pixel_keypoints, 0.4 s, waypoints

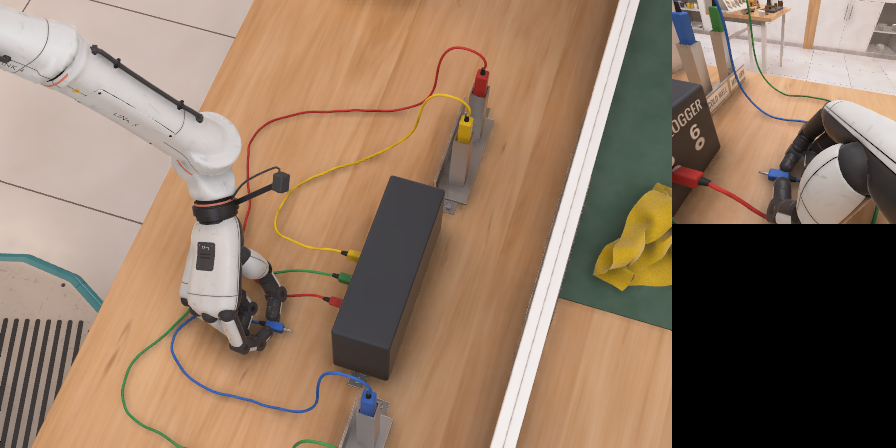R -95 155 1655, 48 60 64, -39 80 -45, 0, tips 25 51 154, 26 79 157, 9 61 93, -14 58 83, -30 58 75. Base. Camera 2305, -2 -50 -86

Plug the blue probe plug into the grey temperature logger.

R390580494t501511495i502489494m500503496r499503496l500501498 B500500500
